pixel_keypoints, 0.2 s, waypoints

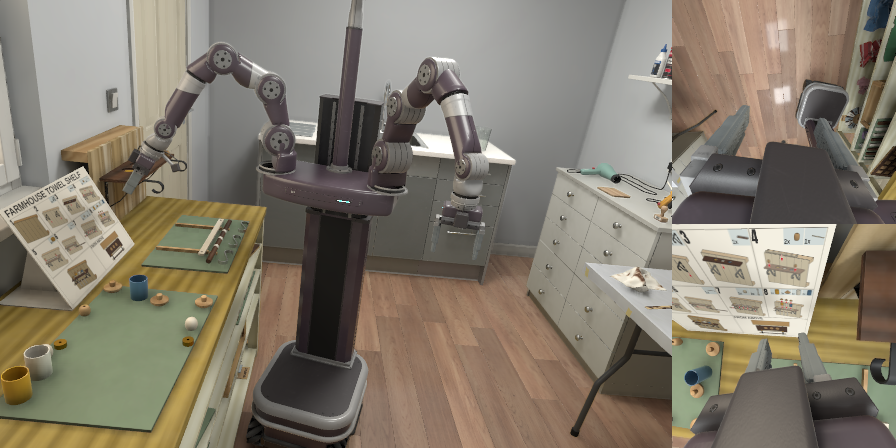R -650 -118 1510, -57 80 19, -23 -38 89, 41. L 307 68 1245, -10 93 37, -96 -18 20, 94. Base. Camera 739, 10 -93 -37

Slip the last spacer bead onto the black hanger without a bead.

R308414472288469468289459467 L625473500
